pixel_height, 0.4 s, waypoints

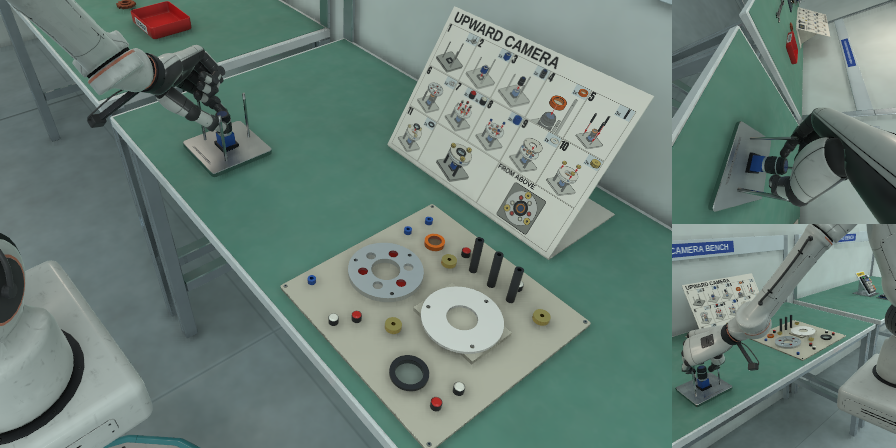R -235 642 1015, 63 76 15, -18 -5 98, 20, tips 21 38 176, 22 96 178, 9 62 104, -14 56 91, -31 57 80. Camera 720, 0 68 73, 100 0 0

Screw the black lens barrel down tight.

R218116078500501500493t500504499i500496500m500501501r500501501l501499504
